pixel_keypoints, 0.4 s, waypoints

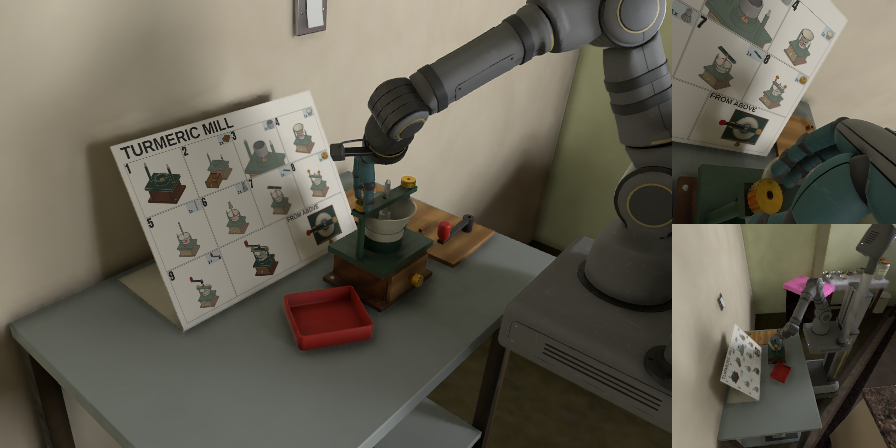R 45 -40 980, -4 86 50, -14 -50 85, 34, tips 12 16 105, 18 62 106, 3 62 105. Base. Camera 640, 5 -86 -50

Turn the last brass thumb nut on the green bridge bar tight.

R531360502529475506524455498t500505500i500495500m500495500 B500500500
